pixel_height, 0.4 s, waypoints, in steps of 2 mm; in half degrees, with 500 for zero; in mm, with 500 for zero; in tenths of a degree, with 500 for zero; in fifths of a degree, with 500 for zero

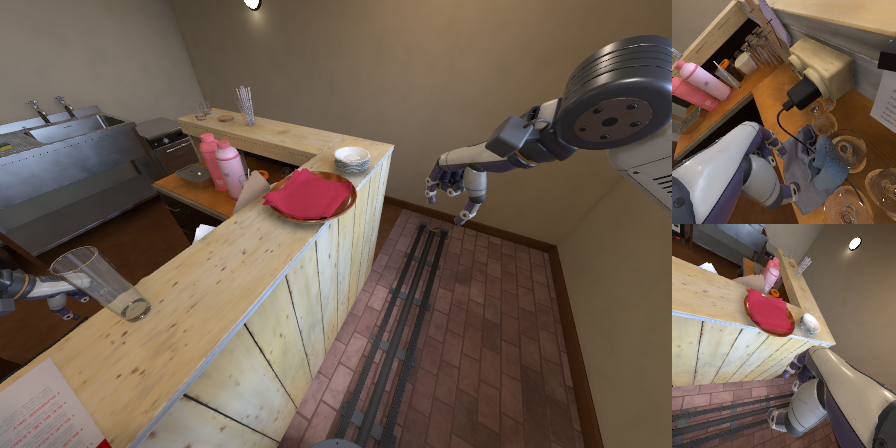R 196 247 317, 1 100 0, -44 1 90, 32, tips 15 14 124, 15 79 125, 6 43 74, -10 40 66, -21 39 60. L -676 583 301, -6 99 -13, -49 -14 -86, 27, tips 15 -18 124, 15 -76 125, 6 -44 74, -10 -40 66, -21 -39 60. Base. Head 2 42. Camera 1583, 0 67 74, 100 0 0

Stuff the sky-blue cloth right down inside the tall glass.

R445206668500500500501t500500500i500500500m500500501r500500500l500500499 L100315480500500499501t500501500i500500500m500500500r500500500l500500500
